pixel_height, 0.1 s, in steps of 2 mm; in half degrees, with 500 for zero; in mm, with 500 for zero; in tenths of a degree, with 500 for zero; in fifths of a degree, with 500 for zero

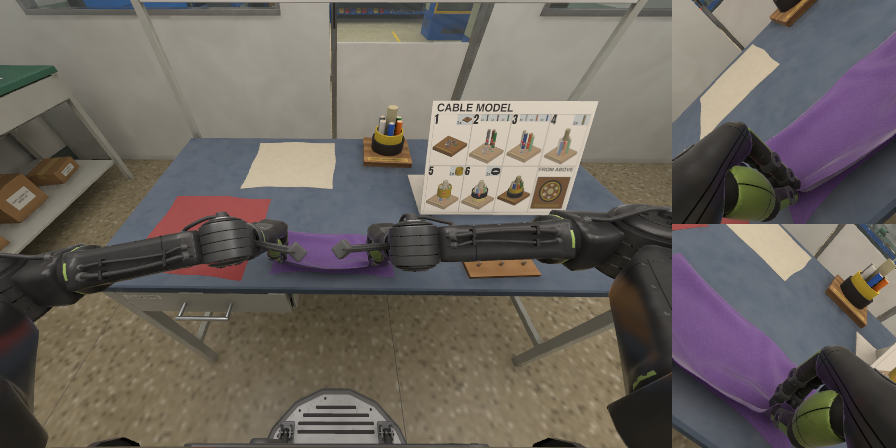R 89 477 318, 0 100 1, -7 -1 100, 0, tips 16 44 123, 22 54 125, 5 54 124, -13 49 121, -28 52 109. L -129 479 330, 0 100 4, -18 4 -98, 0, tips 14 -40 125, 22 -47 125, 5 -50 125, -13 -47 122, -28 -49 109. Base. Head 0 48. Camera 1321, 0 74 67, 100 0 0

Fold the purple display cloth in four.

R374250428502500500500t501518492i498488495m500497499l500500500 L280247427502500500500t503474489i497512494m500508496r500499500l500499500 B500500500
